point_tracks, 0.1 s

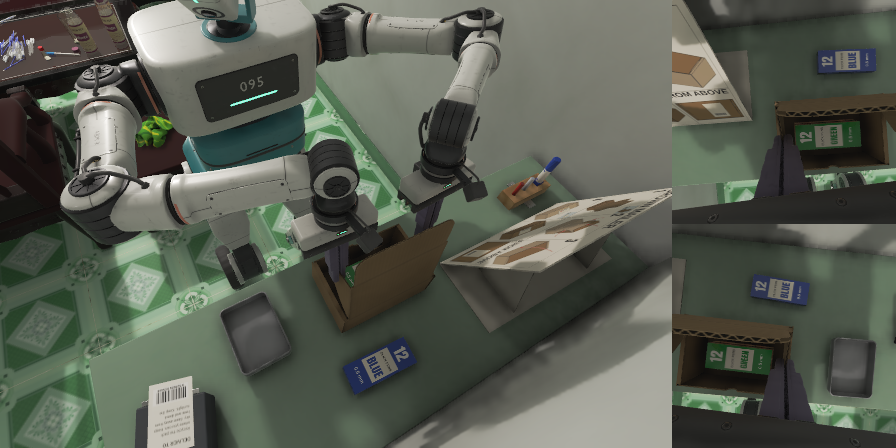R 2 91 654, 2 63 78, -90 35 -26, 2. L 177 15 709, 3 63 78, -85 43 -31, 2. Base. Camera 792, 5 -52 -86
0: (334.6, 232.8, 0.561)
1: (341.4, 269.4, 0.657)
2: (331.0, 273.9, 0.651)
10: (433.1, 189.1, 0.616)
11: (417.8, 232.9, 0.706)
12: (426.1, 228.2, 0.712)
base: (0.000, 0.000, 0.000)

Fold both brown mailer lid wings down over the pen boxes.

0: (325.5, 220.3, 0.595)
1: (337.8, 264.7, 0.677)
2: (328.3, 268.3, 0.673)
10: (416.8, 181.4, 0.648)
11: (411.0, 230.4, 0.724)
12: (418.1, 226.0, 0.731)
